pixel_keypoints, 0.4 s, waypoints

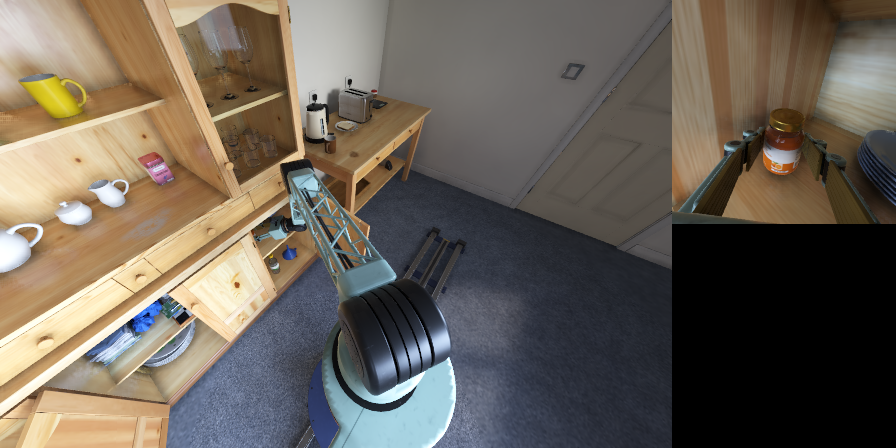R -528 63 1390, -94 21 27, 2 -75 66, 70. Camera 1584, 0 -67 -74

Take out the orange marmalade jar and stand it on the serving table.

R450513432431521451436507443
